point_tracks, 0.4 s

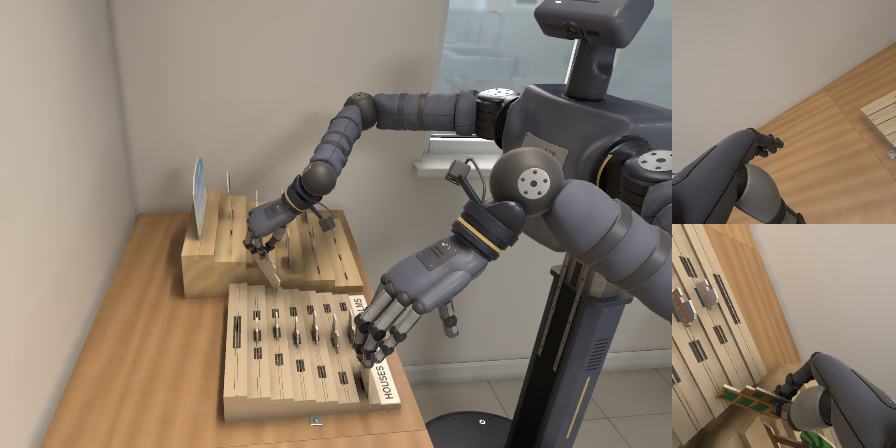R -166 61 1169, -22 65 72, -89 17 -43, 0, tips 14 40 125, 25 51 126, 7 55 125, -9 41 57, -21 41 52. L 84 133 609, -5 89 45, 95 -9 30, 96, tips 15 12 123, 21 -106 124, 4 -106 125, -13 -107 122, -28 -104 102. Base. Camera 1549, 6 -89 -45
0: (268.9, 214.8, 1.082)
1: (266.1, 249.1, 1.173)
2: (257.7, 250.8, 1.165)
3: (0.014, 0.040, 0.125)
4: (0.025, 0.051, 0.126)
5: (0.007, 0.055, 0.125)
6: (-0.009, 0.041, 0.057)
7: (-0.021, 0.041, 0.052)
10: (419.4, 246.9, 0.555)
11: (449.8, 328.0, 0.626)
12: (360.4, 343.4, 0.592)
13: (0.015, 0.012, 0.123)
14: (0.021, -0.106, 0.124)
15: (0.004, -0.106, 0.125)
16: (-0.013, -0.107, 0.122)
17: (-0.028, -0.104, 0.102)
base: (0.000, 0.000, 0.000)

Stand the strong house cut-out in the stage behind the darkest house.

0: (266.0, 202.2, 1.075)
1: (263.3, 237.7, 1.166)
2: (254.9, 239.3, 1.158)
3: (0.017, 0.059, 0.117)
4: (0.021, 0.041, 0.122)
5: (0.006, 0.047, 0.121)
6: (-0.010, 0.042, 0.056)
10: (419.6, 246.9, 0.555)
11: (449.9, 328.1, 0.626)
12: (360.6, 343.4, 0.592)
base: (0.000, 0.000, -0.001)
